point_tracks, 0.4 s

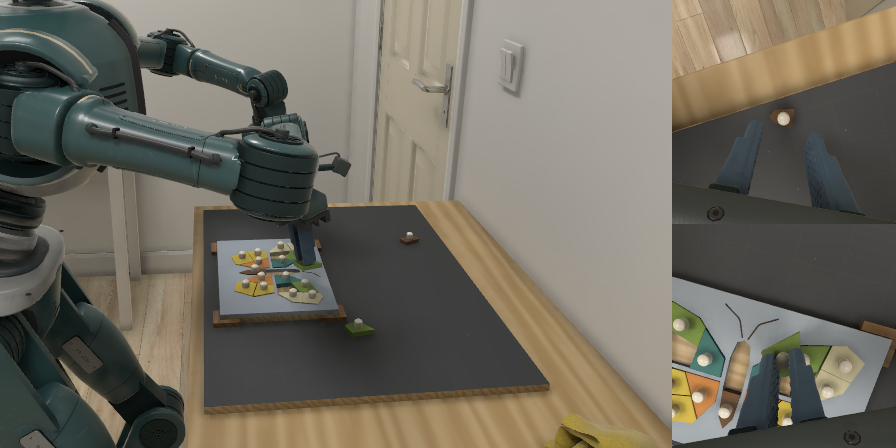R -50 48 1193, 13 85 50, 62 33 -71, 10. L -126 -83 1522, 2 84 54, 93 18 -31, 36. Base. Camera 571, 4 -93 -37
0: (292.4, 187.8, 1.133)
1: (298.5, 249.5, 1.204)
2: (309.6, 256.3, 1.182)
10: (269.9, 129.8, 1.457)
11: (286.2, 184.8, 1.514)
12: (261.8, 180.5, 1.531)
base: (0.000, 0.000, 0.000)

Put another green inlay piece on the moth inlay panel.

0: (269.8, 196.7, 1.125)
1: (284.1, 262.1, 1.185)
2: (285.8, 267.6, 1.167)
